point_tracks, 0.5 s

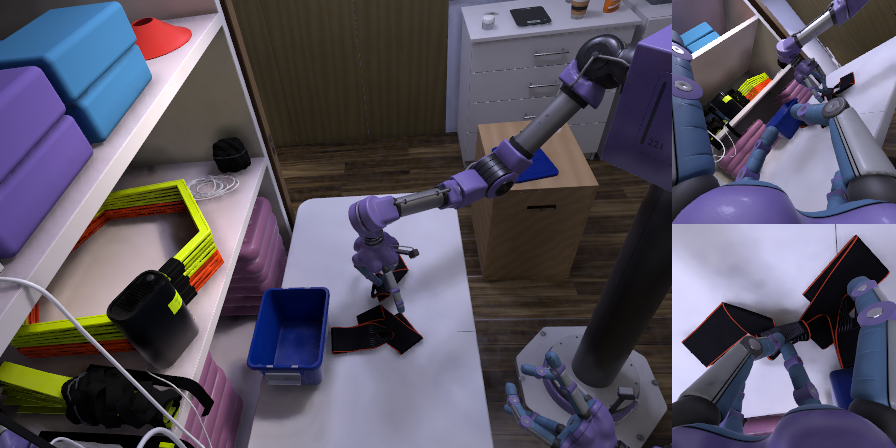R 132 163 1313, 19 69 70, -90 41 -17, 0, tips 0 -12 182, 116 0 177, 0 6 182, -116 0 177. L 374 318 904, -69 -54 48, 72 -55 41, 34, tips 0 27 179, 145 0 159, 0 -26 179, -145 0 159. Camera 1140, -15 -71 -69
0: (374.8, 252.2, 1.229)
1: (382.8, 277.0, 1.315)
2: (376.8, 280.0, 1.311)
3: (0.000, -0.012, 0.182)
4: (0.116, 0.000, 0.177)
5: (0.000, 0.006, 0.182)
6: (-0.116, 0.000, 0.177)
10: (576.5, 425.4, 0.846)
11: (527.5, 371.1, 0.915)
12: (512.8, 389.7, 0.893)
13: (0.000, 0.027, 0.179)
14: (0.145, 0.000, 0.159)
15: (0.000, -0.026, 0.179)
16: (-0.145, 0.000, 0.159)

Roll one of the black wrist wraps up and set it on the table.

0: (377.7, 225.5, 1.182)
1: (380.2, 258.1, 1.258)
2: (374.3, 260.6, 1.251)
3: (0.000, 0.015, 0.164)
4: (0.116, 0.000, 0.176)
5: (0.000, -0.029, 0.158)
6: (-0.116, 0.000, 0.176)
10: (576.6, 425.4, 0.846)
11: (527.6, 371.0, 0.915)
12: (512.8, 389.7, 0.893)
14: (0.147, 0.000, 0.157)
15: (0.000, -0.027, 0.179)
16: (-0.147, 0.000, 0.157)
